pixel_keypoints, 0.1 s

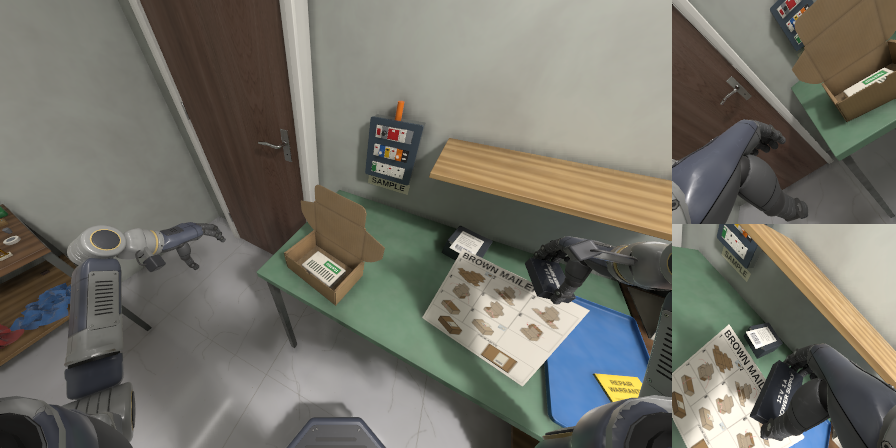R 442 109 465, 2 70 72, 27 -70 67, 81, tips 15 -1 126, 21 95 126, 4 95 125, -13 95 122, -28 94 107. L -372 80 652, 12 57 82, -48 75 -45, 85, tips 15 3 124, 21 -96 126, 4 -96 126, -12 -98 122, -27 -95 107. Base. Head 0 43. Camera 667, 0 -73 -68

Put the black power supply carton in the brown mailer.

R719507546686589552675540526t500518501i500488501m500494500r501497500l500499501 L344506500t500500500i500500500m500500500r500500500l499497499 B500500500
